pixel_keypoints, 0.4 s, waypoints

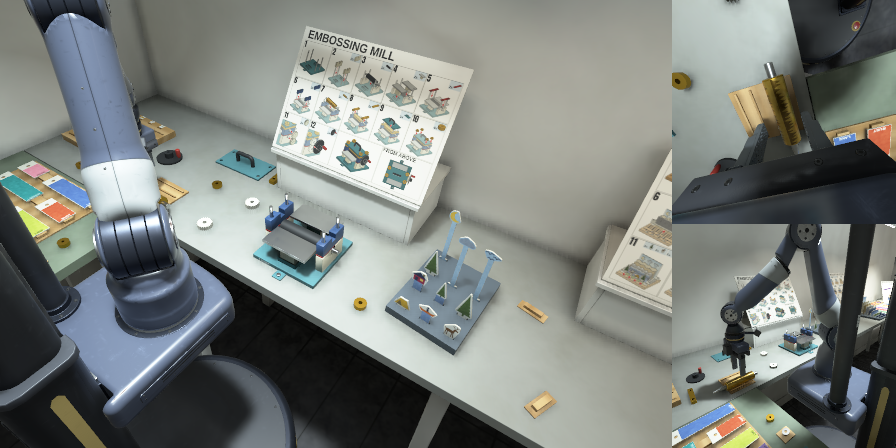R -489 -116 1052, -5 75 66, -54 54 -65, 50. Base. Camera 702, 5 -75 -66

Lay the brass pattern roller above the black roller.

R298393533321442530299463532 B500500500
